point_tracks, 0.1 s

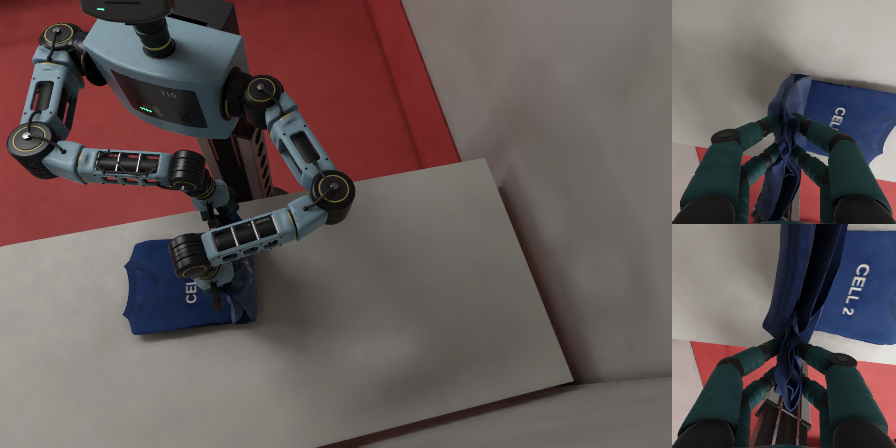R -280 -35 1140, 11 33 94, -96 29 1, 1, tips 18 -7 130, 19 11 131, -19 10 131, -19 -9 132. L -254 133 1073, 11 33 94, -95 30 1, 3, tips 20 10 130, 19 -9 130, -19 -9 131, -19 11 130. Base. Camera 1362, 5 -37 -93
0: (205.0, 189.8, 1.027)
1: (227.2, 207.7, 1.140)
2: (219.1, 210.2, 1.140)
3: (0.018, -0.007, 0.130)
4: (0.019, 0.011, 0.131)
5: (-0.019, 0.010, 0.131)
6: (-0.019, -0.009, 0.132)
10: (208.3, 267.5, 0.960)
11: (222.4, 281.1, 1.073)
12: (231.8, 278.2, 1.073)
13: (0.020, 0.010, 0.130)
14: (0.019, -0.009, 0.130)
15: (-0.019, -0.009, 0.131)
16: (-0.019, 0.011, 0.130)
base: (0.000, 0.000, 0.000)

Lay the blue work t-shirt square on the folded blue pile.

0: (198.6, 190.9, 1.029)
1: (222.0, 208.7, 1.141)
2: (214.3, 211.0, 1.142)
3: (0.019, 0.016, 0.116)
4: (0.019, -0.025, 0.106)
5: (-0.019, -0.025, 0.106)
6: (-0.019, 0.027, 0.106)
10: (201.7, 269.0, 0.962)
11: (217.9, 282.3, 1.075)
12: (226.2, 279.7, 1.074)
13: (0.019, -0.012, 0.117)
14: (0.019, 0.024, 0.107)
15: (-0.019, 0.026, 0.107)
16: (-0.019, -0.024, 0.107)
